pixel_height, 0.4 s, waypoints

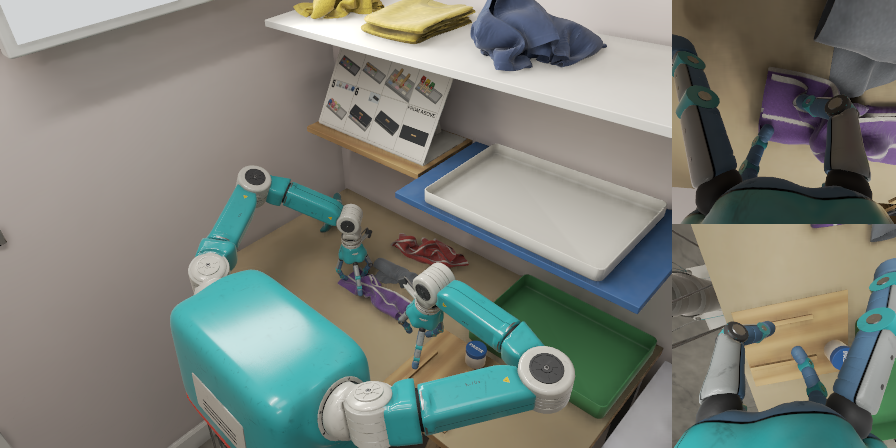R 117 1013 918, -11 96 25, 97 16 -20, 30, tips 0 -22 123, 96 0 108, 0 22 124, -96 0 109. L -39 1137 1273, 0 100 -1, 99 0 16, 40, tips 0 27 123, 95 0 109, 0 -26 123, -96 0 108. Base. Camera 1153, -5 59 80, 100 8 0

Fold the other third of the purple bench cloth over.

R418330140500500500499t500500500i500500500m500500500r500500500 L353276011500500500492t500496500i501500499m500505500r500500500
